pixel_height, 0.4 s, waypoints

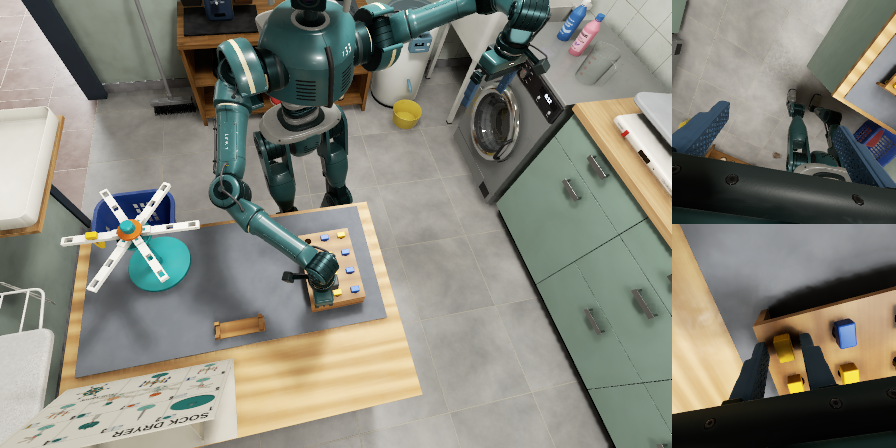R 27 987 316, 0 100 0, -18 0 98, 34. L 426 608 735, 0 100 0, -87 0 -49, 110. Base. Camera 1070, 6 87 49, 100 -7 0

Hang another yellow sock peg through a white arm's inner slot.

R319294084500500500466
